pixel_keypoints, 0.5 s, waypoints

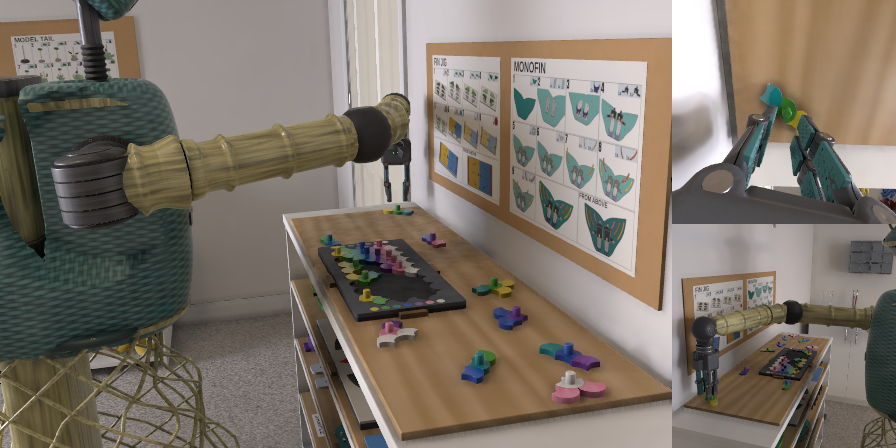R 168 -84 1902, 5 97 25, -100 3 8, 30. Base. Camera 479, -5 -97 -26

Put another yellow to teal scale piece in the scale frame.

R558399502569462502551464502 B500500500
